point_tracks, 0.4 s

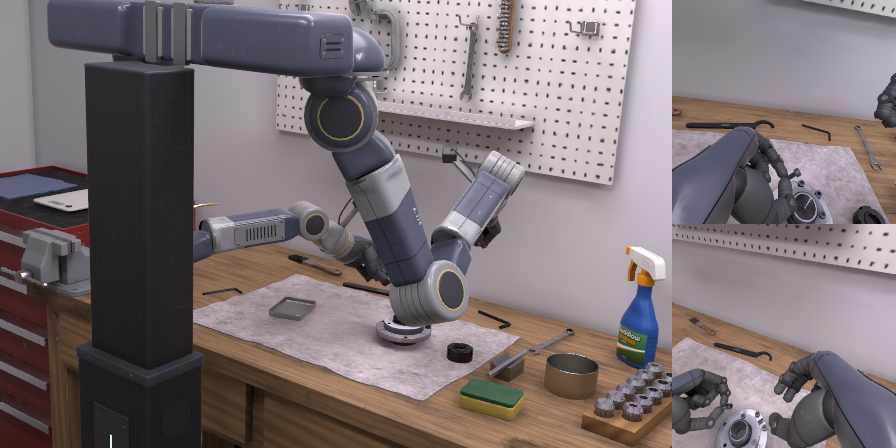R 220 42 1687, -51 74 44, 49 -17 86, 20, tips 15 29 124, 24 65 125, 6 64 125, -10 40 65, -22 39 59. L 121 121 1761, 62 78 -3, -32 22 -92, 0, tips 18 -38 106, 19 -53 108, 7 -44 64, -10 -42 57, -22 -41 52. Base. Camera 677, 4 -97 -26
0: (485.1, 198.0, 1.635)
1: (445.0, 246.9, 1.670)
2: (452.8, 243.0, 1.704)
3: (0.015, 0.029, 0.124)
4: (0.024, 0.065, 0.125)
5: (0.006, 0.064, 0.125)
6: (-0.010, 0.040, 0.065)
7: (-0.022, 0.039, 0.059)
10: (357.7, 236.5, 1.765)
11: (393.6, 284.3, 1.752)
12: (396.2, 281.5, 1.771)
13: (0.018, -0.038, 0.106)
14: (0.019, -0.053, 0.108)
15: (0.007, -0.044, 0.064)
16: (-0.010, -0.042, 0.057)
17: (-0.022, -0.041, 0.052)
base: (0.000, 0.000, 0.000)

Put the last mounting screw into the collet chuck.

0: (487.0, 200.9, 1.641)
1: (443.7, 246.7, 1.676)
2: (449.4, 242.0, 1.710)
3: (0.015, 0.031, 0.123)
4: (0.023, 0.064, 0.126)
6: (-0.010, 0.041, 0.066)
7: (-0.021, 0.039, 0.059)
10: (377.8, 234.4, 1.751)
11: (419.8, 277.3, 1.724)
12: (422.9, 274.5, 1.742)
13: (0.019, -0.041, 0.105)
14: (0.020, -0.050, 0.106)
16: (-0.011, -0.042, 0.057)
17: (-0.021, -0.041, 0.052)
